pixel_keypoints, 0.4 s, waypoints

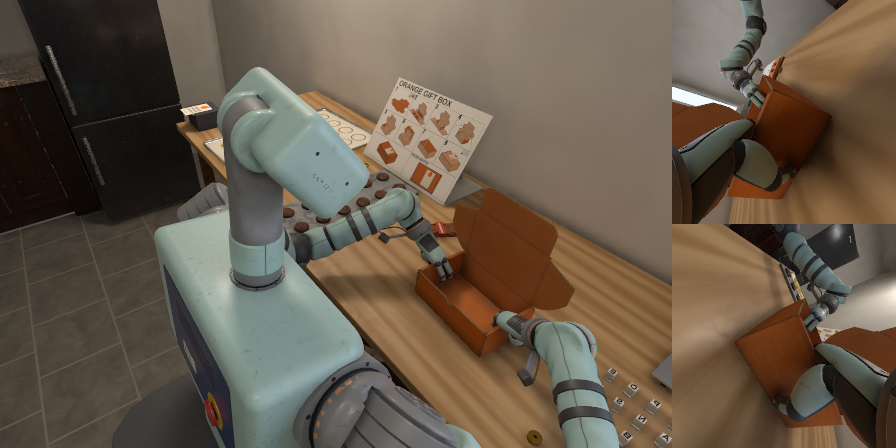R 364 242 899, 21 54 81, -49 -66 57, 8, tips 7 28 101, 16 48 103, 3 49 103. L 260 128 1045, 37 73 58, -47 -39 79, 7, tips 10 -34 102, 19 -53 105, 3 -54 107. Base. Camera 757, 0 -79 -61

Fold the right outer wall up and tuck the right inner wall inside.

R672642509676688498656655517t505480502i501518502m500517502 L591525502594568513610584490t502522502i500482500m501487498 B500500500
